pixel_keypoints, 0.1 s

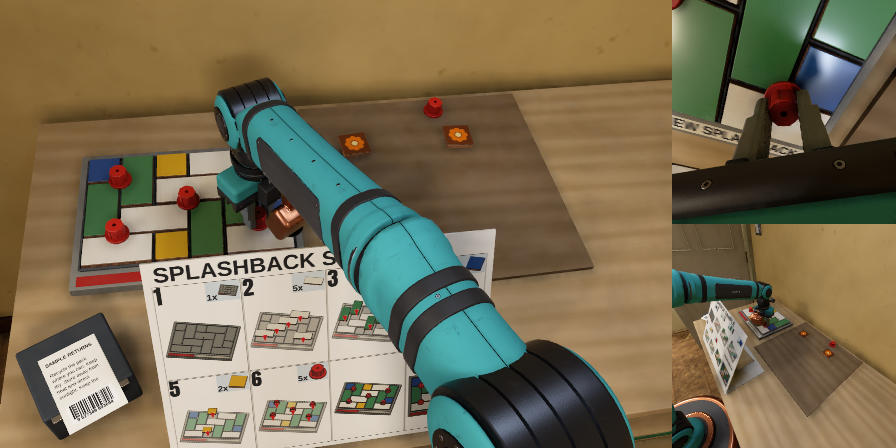R -125 -14 1036, -6 59 81, 74 -51 43, 25. Base. Camera 884, 6 -59 -81

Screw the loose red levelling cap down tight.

R419412500413494502431477498 B500500500
